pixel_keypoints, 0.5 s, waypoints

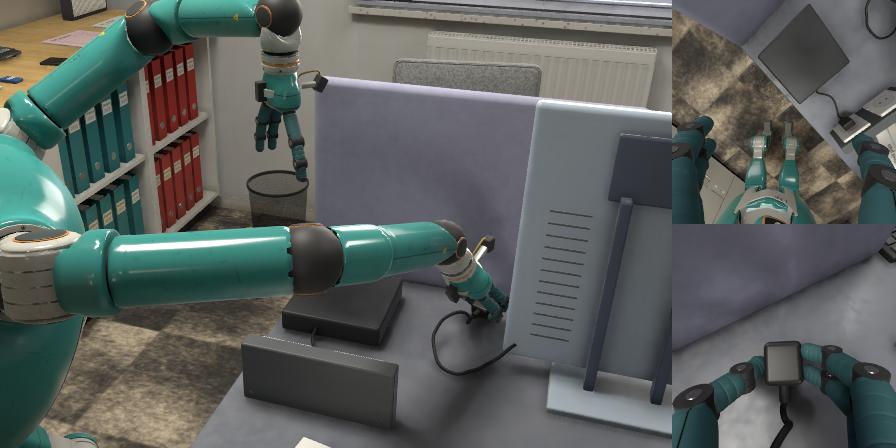R 267 147 1326, 42 50 75, 71 33 -62, 30, tips 0 -24 145, 12 23 146, -12 23 146. L -89 -112 1221, -1 89 45, 46 41 -79, 126, tips 0 75 145, 12 -74 147, -12 -74 147. Camera 768, 1 -89 -45

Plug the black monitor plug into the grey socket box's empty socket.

R611560456624601456640612463t500532484i500474489m500473489 L444294500
